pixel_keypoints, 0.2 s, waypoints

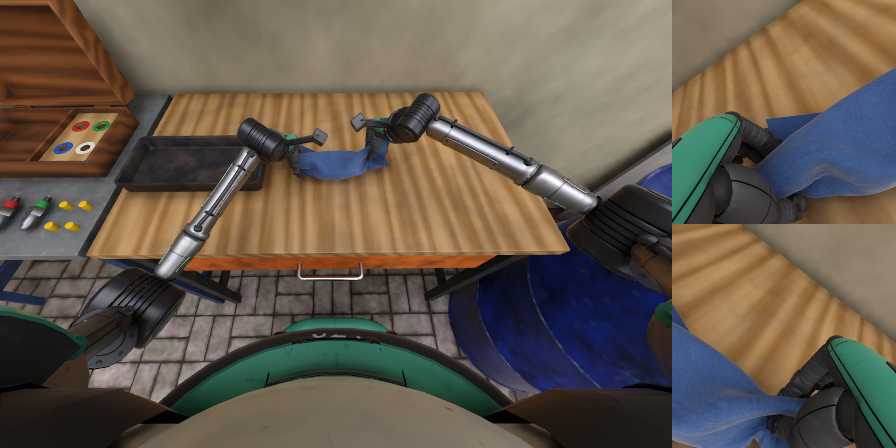R 90 -194 617, -14 45 88, -14 -89 43, 0, tips 14 36 124, 17 50 125, 5 48 126, -12 50 121, -27 49 110. L -105 -155 619, 10 45 89, 7 89 -46, 41, tips 16 -30 125, 20 -82 129, 4 -91 126, -12 -97 122, -28 -96 106. Base. Head 0 54. Camera 1284, 0 -48 -88

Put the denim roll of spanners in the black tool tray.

R545337502t503523491i502485494m500493496r500500500l500500500 L448364502461423513461409492t501489494i500513496m500517498r499505500l501504501 B500500500
